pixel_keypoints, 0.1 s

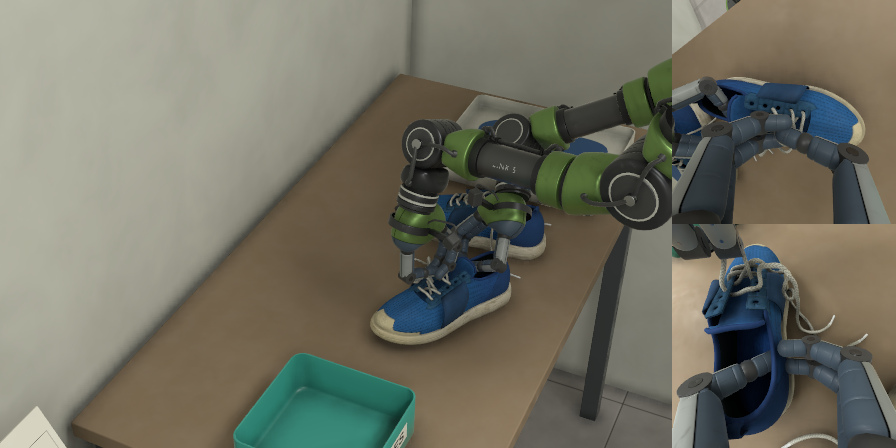R 210 75 1866, -57 80 18, -48 -50 72, 1, tips 0 -13 126, 12 3 126, -12 7 130. L 158 82 1774, 30 72 63, -76 58 -30, 0, tips 0 0 128, 12 -1 129, -12 -4 134. Base. Camera 1213, -1 -81 -59

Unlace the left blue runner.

R671489503630578505625570502t500513492i500492497m500489493 L583497501592589499610566503t500525502i500477501m500483498
